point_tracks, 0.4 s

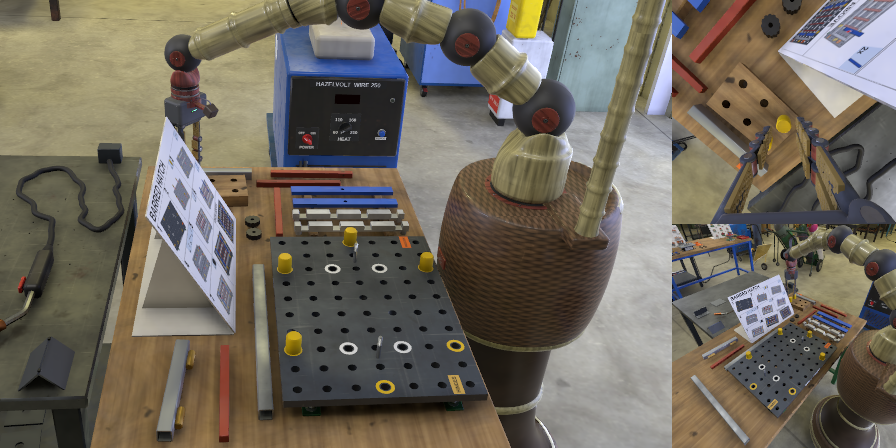R -353 -140 1777, -6 85 52, -56 40 -73, 38. Base. Camera 933, 7 -85 -52
0: (185.6, 118.5, 1.714)
1: (196.2, 160.6, 1.798)
2: (179.1, 169.0, 1.756)
base: (0.000, 0.000, 0.000)

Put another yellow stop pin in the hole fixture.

0: (185.6, 121.6, 1.718)
1: (196.2, 163.5, 1.802)
2: (179.2, 172.0, 1.760)
